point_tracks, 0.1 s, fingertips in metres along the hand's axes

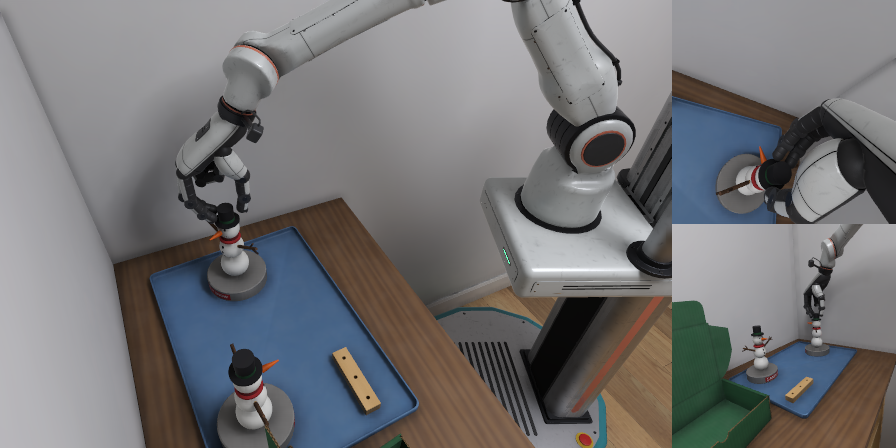R -217 -32 924, 16 71 69, -98 20 3, 39, tips 21 36 177, 34 96 178, 9 96 178, -14 57 94, -30 56 85. Base. Camera 814, 1 -74 -67
0: (202.8, 157.2, 0.841)
1: (239.1, 203.5, 0.923)
2: (210.0, 209.5, 0.924)
3 thumb: (0.021, 0.036, 0.177)
4 index: (0.034, 0.096, 0.178)
5 middle: (0.009, 0.096, 0.178)
6 ring: (-0.014, 0.057, 0.094)
7 little: (-0.030, 0.056, 0.085)
base: (0.000, 0.000, 0.000)

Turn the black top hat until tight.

0: (202.5, 158.1, 0.839)
1: (238.3, 200.8, 0.929)
2: (209.5, 211.4, 0.920)
